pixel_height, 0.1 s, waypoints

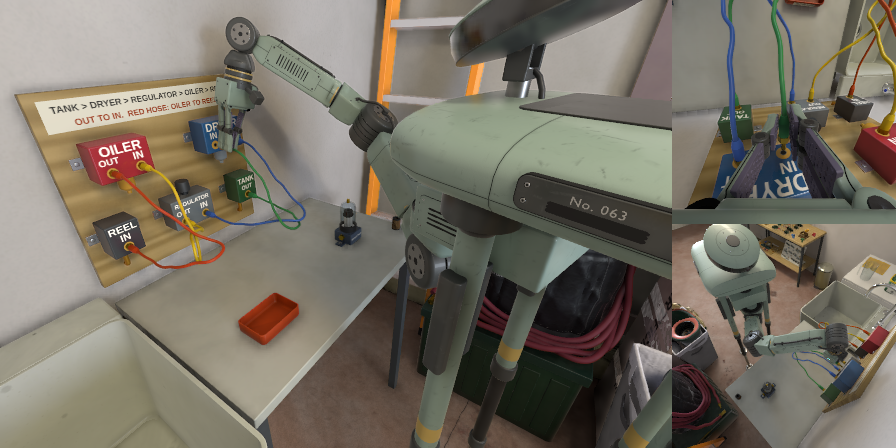R -273 225 831, -26 96 -14, -55 -26 -79, 14. Base. Camera 577, -1 49 87, 100 1 0

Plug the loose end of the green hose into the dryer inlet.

R224141352500500500486 B500500500
